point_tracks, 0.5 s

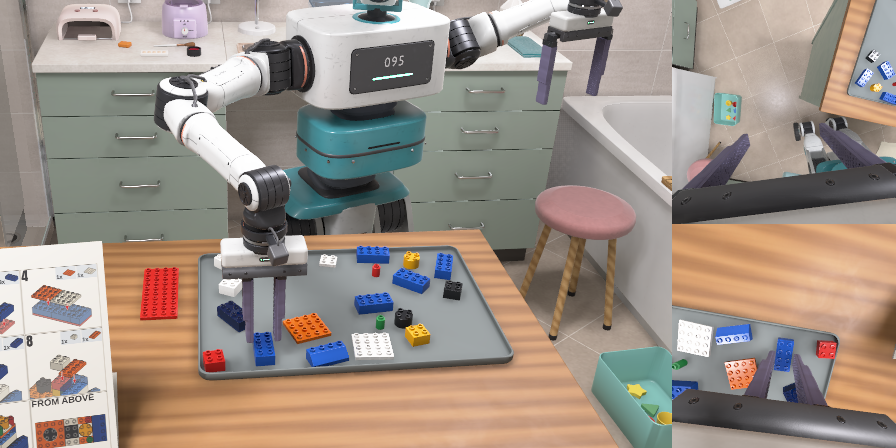R -117 175 1324, -5 88 48, -98 4 -17, 33. L 475 -268 1676, -5 88 48, -87 20 -45, 128. Base. Camera 838, 5 -88 -48
0: (262.9, 267.8, 1.266)
1: (278.7, 330.0, 1.328)
2: (246.1, 332.0, 1.319)
10: (577.9, 34.2, 1.619)
11: (539.6, 96.7, 1.643)
12: (593.1, 87.6, 1.710)
base: (0.000, 0.000, 0.000)

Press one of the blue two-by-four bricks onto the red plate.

0: (262.9, 274.4, 1.273)
1: (268.6, 336.6, 1.332)
2: (256.3, 337.3, 1.329)
10: (577.9, 34.3, 1.619)
11: (539.5, 96.8, 1.643)
12: (593.1, 87.7, 1.710)
